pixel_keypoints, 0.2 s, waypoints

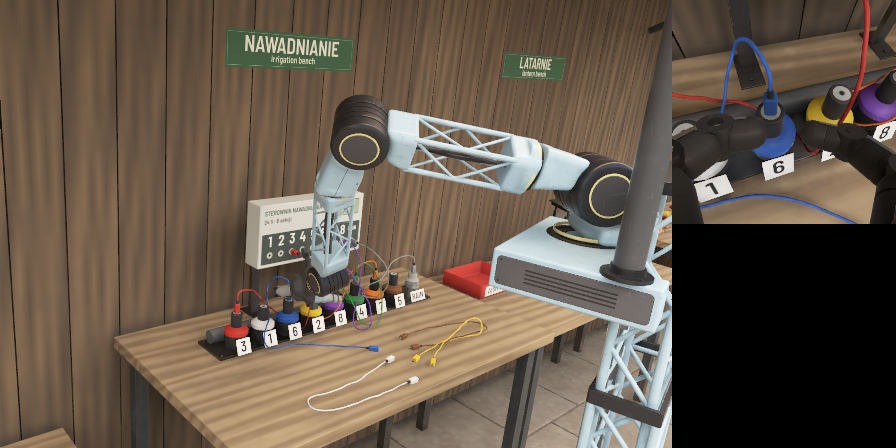R -111 200 1850, -33 24 91, 93 -4 35, 26, tips 0 -25 158, 30 122 160, 0 23 160, -30 123 159. Camera 868, 8 -96 -28

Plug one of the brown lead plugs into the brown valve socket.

R488587501468603499480603498t500500500i500503497m500500500r500503497
